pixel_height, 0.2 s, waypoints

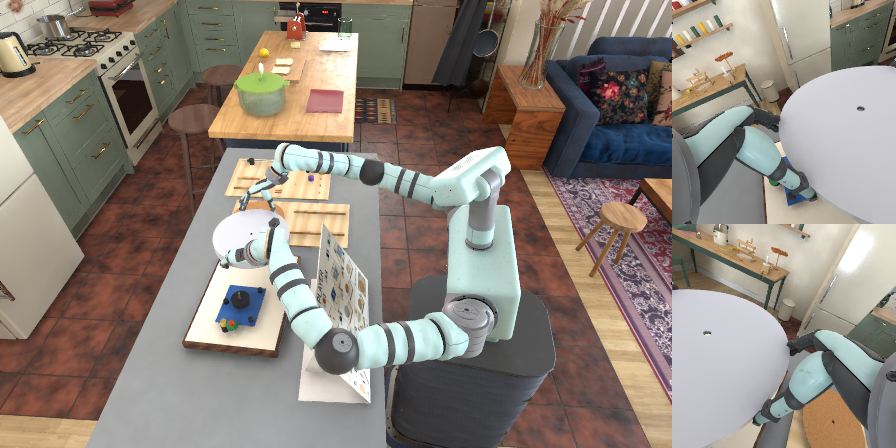R -234 833 956, -2 91 -41, -99 3 11, 81, tips 10 -11 102, 20 91 103, 6 90 105. L -241 834 748, 1 91 42, 100 -3 4, 81, tips 12 11 103, 20 -91 103, 5 -89 105. Base. Camera 1089, 1 68 74, 100 -1 0

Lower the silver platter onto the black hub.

R257213259499498500493t517506501i508490503m500500500 L246259257501499500493t524475502i503518504m500500500 B505545509
